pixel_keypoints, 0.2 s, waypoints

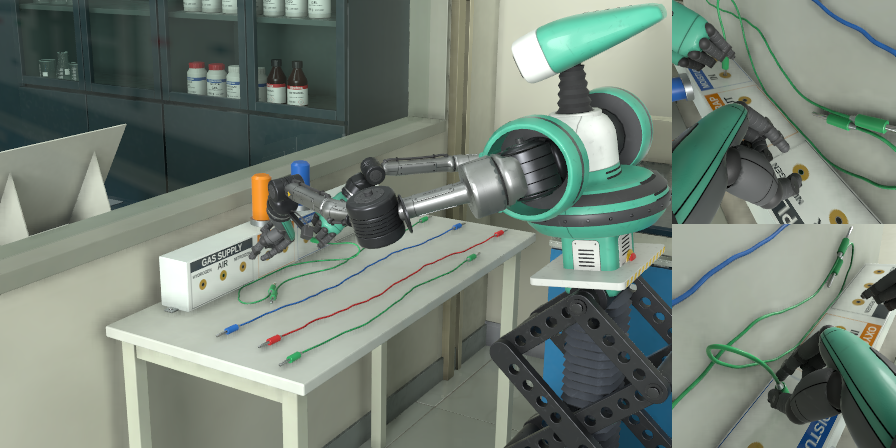R -31 41 2425, -39 52 76, -52 56 -65, 3, tips 17 35 124, 16 61 126, 7 45 63, -10 43 56, -22 42 51. L -174 72 2227, -68 65 34, -52 -9 -85, 15, tips 15 -26 124, 15 -68 125, 6 -43 74, -10 -41 66, -21 -39 60. Base. Camera 1574, 0 -96 -29

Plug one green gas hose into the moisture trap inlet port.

R506485500490518501483528499t500497500i500502500m500499503r500500503l501498502 L458494500420545501427546499t500500500i500500500m500500499r500500499l501500499 B500500500
